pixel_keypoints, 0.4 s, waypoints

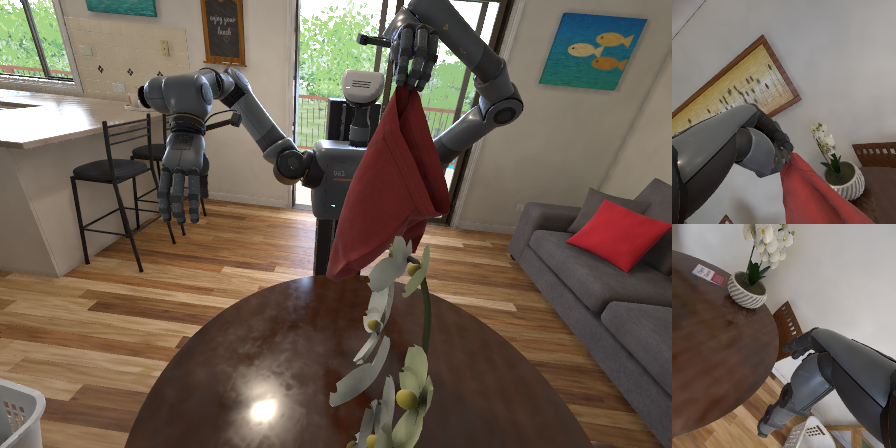R -281 -41 607, -8 89 45, 12 46 -88, 96, tips 17 -13 122, 29 106 124, 6 107 125, -18 107 121. L 114 -242 515, -15 97 -18, -14 15 98, 0, tips 16 -47 120, 24 -56 125, 6 -56 124, -13 -51 121. Camera 1327, 9 -89 -45

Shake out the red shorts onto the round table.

R353379500 L569221561559294511562279514t505478488i498519491m500508496r500501500
